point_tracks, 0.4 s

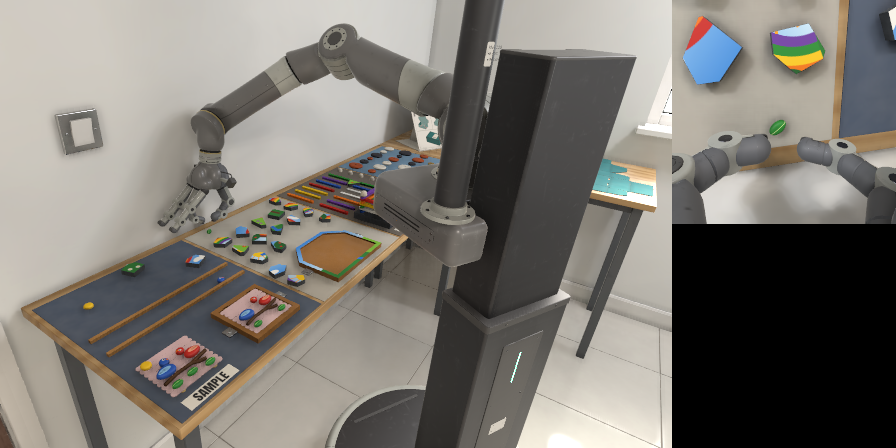R -368 -9 1246, -13 93 33, -63 18 -76, 22, tips 0 -24 158, 30 125 157, 0 22 160, -30 122 159. Base. Camera 1414, 4 -89 -45
0: (208.3, 179.6, 1.206)
1: (213.0, 218.7, 1.262)
2: (200.6, 221.3, 1.230)
3: (0.000, -0.024, 0.158)
4: (0.030, 0.125, 0.157)
5: (0.000, 0.022, 0.160)
6: (-0.030, 0.122, 0.159)
base: (0.000, 0.000, 0.000)

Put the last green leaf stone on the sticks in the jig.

0: (208.6, 181.0, 1.207)
1: (212.9, 219.8, 1.264)
2: (200.4, 222.4, 1.232)
3: (0.000, -0.023, 0.158)
6: (-0.030, 0.125, 0.156)
